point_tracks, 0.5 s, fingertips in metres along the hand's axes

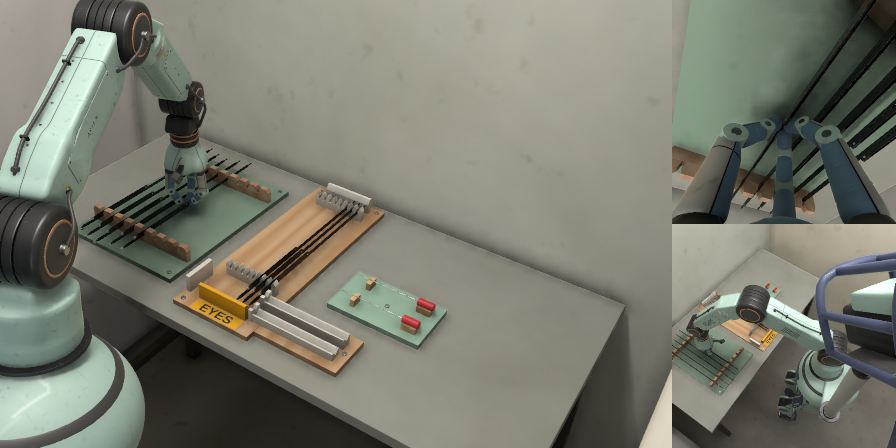R -324 -51 1715, -5 81 58, -84 -35 42, 2, tips 0 -11 147, 6 5 147, -7 5 146. Base. Camera 989, 5 -82 -58
0: (184.6, 152.7, 1.645)
1: (191.9, 201.5, 1.710)
2: (184.2, 198.1, 1.720)
3 thumb: (0.000, -0.011, 0.147)
4 index: (0.006, 0.005, 0.147)
5 middle: (-0.007, 0.005, 0.146)
base: (0.000, 0.000, 0.000)

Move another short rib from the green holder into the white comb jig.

0: (184.6, 142.9, 1.631)
1: (192.4, 192.7, 1.695)
2: (183.7, 188.9, 1.706)
3 thumb: (0.000, 0.007, 0.138)
4 index: (-0.011, -0.007, 0.134)
5 middle: (0.011, -0.006, 0.134)
